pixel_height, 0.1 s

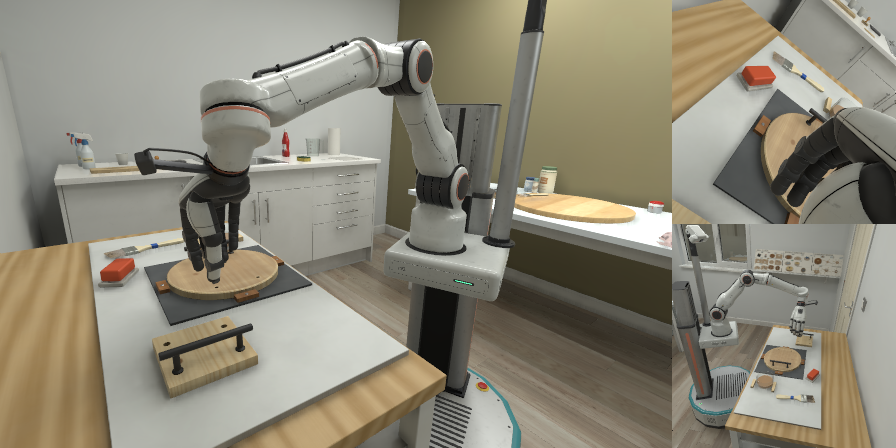R -224 257 584, 1 100 1, -58 0 81, 40, tips 21 36 176, 30 97 178, 5 97 178, -18 98 172, -39 101 155. Base. Camera 395, 1 29 96, 100 -2 0

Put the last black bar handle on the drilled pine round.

R206279138500500499499t500500500i500500500m500500500r500500500l500500500 B500500500
